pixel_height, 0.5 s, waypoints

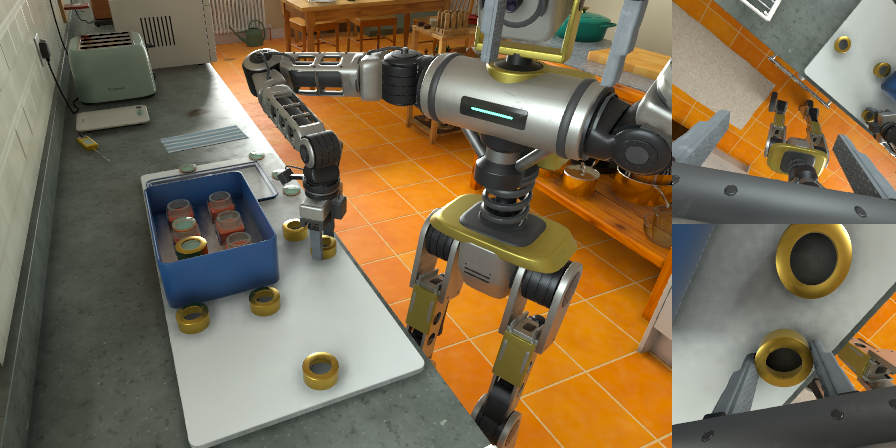R -30 586 825, 0 100 0, 33 0 94, 53. L 206 134 499, 0 100 0, -74 0 67, 110. Base. Camera 615, 0 54 84, 100 1 0

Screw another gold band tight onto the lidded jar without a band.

R317222082500491500490
